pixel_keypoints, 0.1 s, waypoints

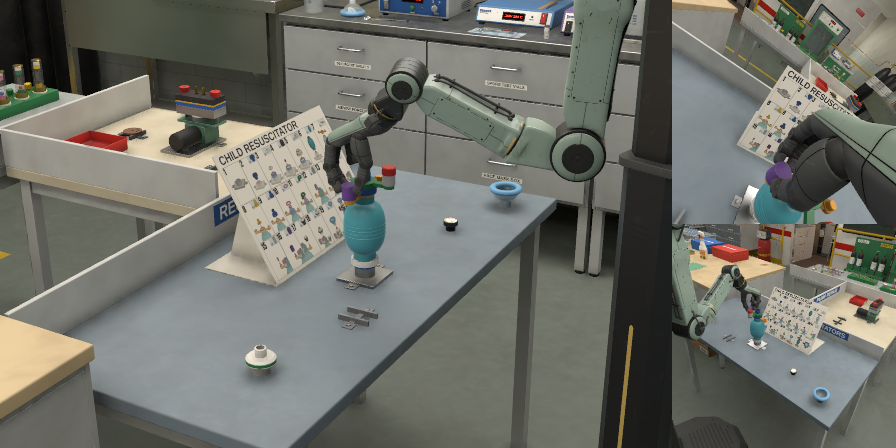R 28 -78 2145, 2 92 39, -79 -23 58, 18, tips 19 38 148, 31 76 150, 8 75 149, -14 51 68. Base. Camera 994, -2 -92 -39

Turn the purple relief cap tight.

R512355500516443501508439499t502518494i499491497m500491497r500500500 B500500500
